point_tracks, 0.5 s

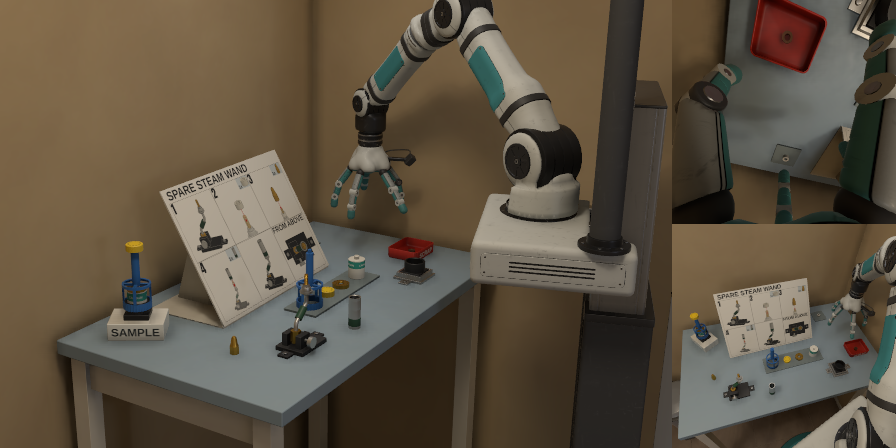R 81 -48 2423, -1 95 31, -92 12 -37, 155, tips 0 -83 147, 113 -36 129, 51 70 147, -51 70 147, -111 -36 131. Base. Camera 814, 1 -95 -31
0: (369.0, 155.4, 2.386)
1: (400.3, 199.5, 2.456)
2: (335.2, 207.2, 2.391)
3: (0.000, -0.083, 0.147)
4: (0.113, -0.036, 0.129)
5: (0.051, 0.070, 0.147)
6: (-0.051, 0.070, 0.147)
7: (-0.111, -0.036, 0.131)
base: (0.000, 0.000, 0.000)

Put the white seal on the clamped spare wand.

0: (353.9, 153.8, 2.402)
1: (377.5, 197.7, 2.472)
2: (325.1, 203.5, 2.417)
3: (0.000, -0.070, 0.146)
4: (0.112, -0.036, 0.130)
5: (0.039, 0.053, 0.147)
6: (-0.039, 0.054, 0.147)
7: (-0.113, -0.037, 0.129)
